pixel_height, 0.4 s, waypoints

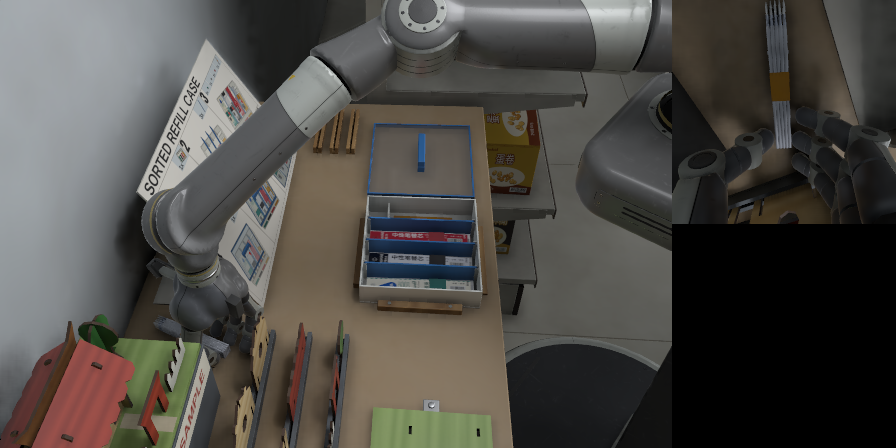R -220 870 597, 0 100 0, 55 0 84, 20, tips 0 -24 176, 30 21 178, 0 19 178, -30 21 178. Base. Camera 894, -3 71 70, 100 4 0

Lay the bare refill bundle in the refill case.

R220343024500498500481t500505499i500496499m500497499r500496499 B500500500
